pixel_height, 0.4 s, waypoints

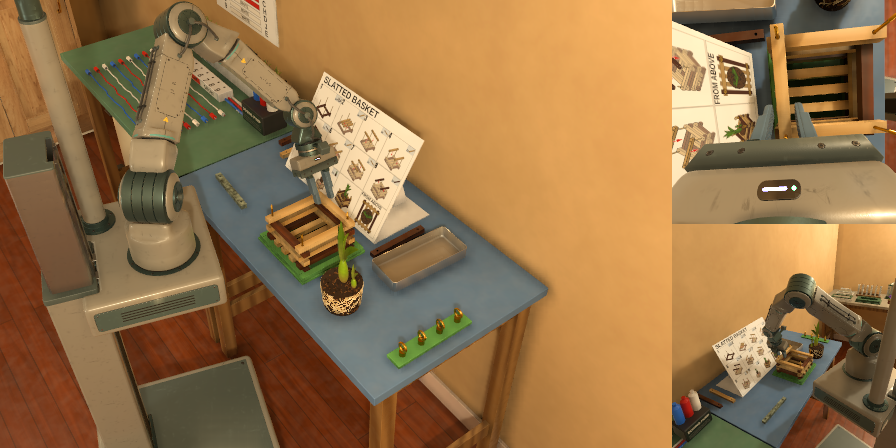R -50 1187 1442, 24 91 -33, -81 0 -59, 30. Base. Camera 1298, -1 66 75, 100 2 0

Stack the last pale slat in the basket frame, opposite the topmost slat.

R320173165505463505500 B500500500
